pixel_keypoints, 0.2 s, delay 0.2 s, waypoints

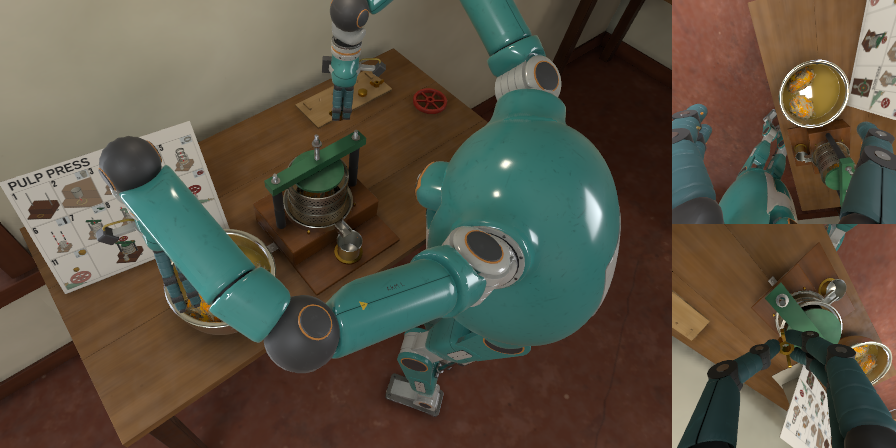R 11 -252 1103, -6 60 80, 0 80 -60, 6, tips 0 -12 145, 12 9 146, -12 14 147. L -262 57 814, -2 56 83, -38 -77 51, 126, tips 0 88 137, 12 -87 139, -12 -87 139. Base. Camera 1104, 2 -56 -83

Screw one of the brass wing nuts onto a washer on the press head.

R522281521519340519519350524t500511495i500493497m500487495 L321488500332499500351607499t500499501i500501500m500501500 B500500500
